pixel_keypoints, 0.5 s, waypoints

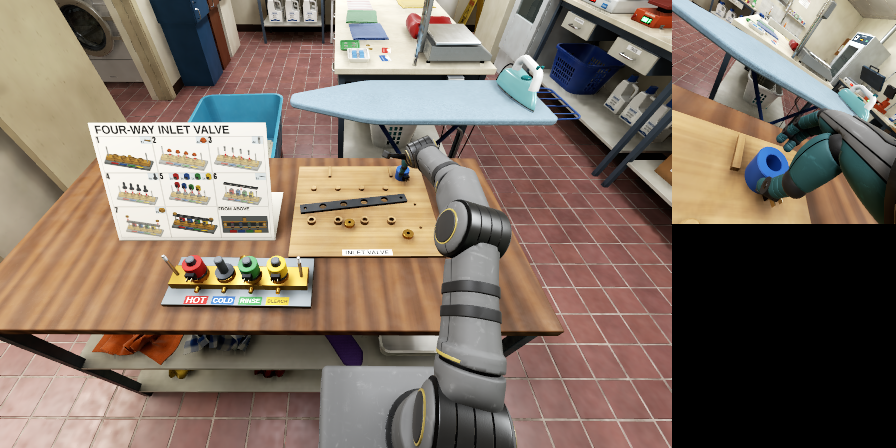R 215 -179 906, -12 44 89, 41 -79 45, 46, tips 13 10 105, 20 69 106, 5 67 106. Base. Camera 1481, 0 -65 -76

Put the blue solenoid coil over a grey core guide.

R580380511563425516567412503t501518497i499489499m500489498
